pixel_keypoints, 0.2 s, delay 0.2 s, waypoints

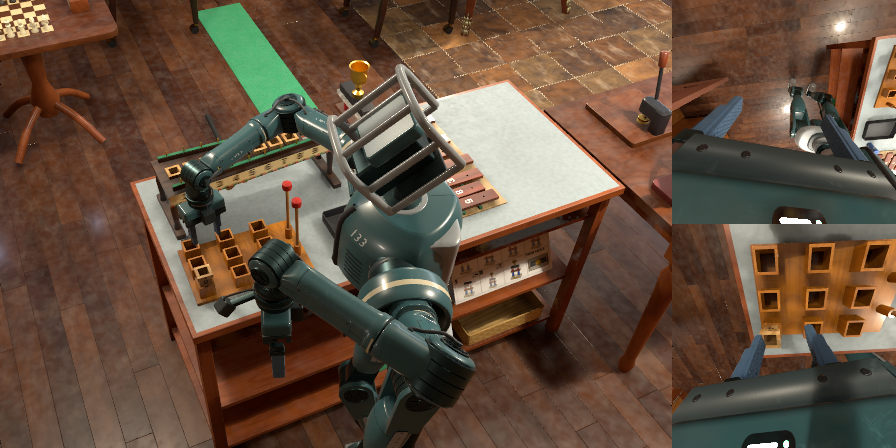R -341 27 1925, -2 70 72, 82 -40 41, 56. L -102 208 1288, -2 70 71, -9 -71 70, 110. Base. Camera 1577, 2 -70 -71

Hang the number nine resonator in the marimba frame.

R361506495352560497380547493 L439611500 B501500500
